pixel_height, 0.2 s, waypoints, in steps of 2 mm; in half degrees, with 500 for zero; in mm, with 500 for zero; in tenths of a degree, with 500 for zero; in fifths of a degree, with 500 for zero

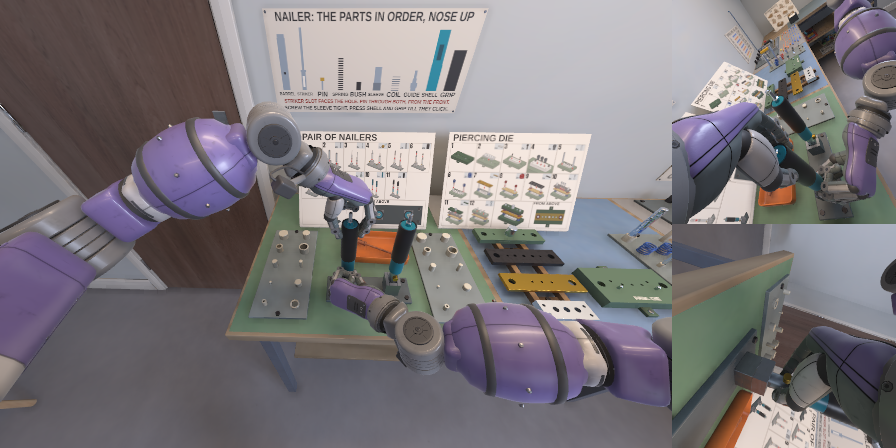R 27 440 313, 2 34 94, -100 0 3, 5, tips 15 33 124, 15 61 125, 7 44 66, -10 41 58. L 27 302 315, 3 100 0, -97 3 -24, 26, tips 15 -26 124, 25 -66 124, 6 -68 125, -10 -43 56. Base. Head 10 42. Camera 1294, 0 67 74, 100 0 0

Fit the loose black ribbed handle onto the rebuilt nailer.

R346274426500500500495t503528489i505474488m500500497r500501498 L349227500500500500485t503471490i498513497m499513496r500500500 B500500500
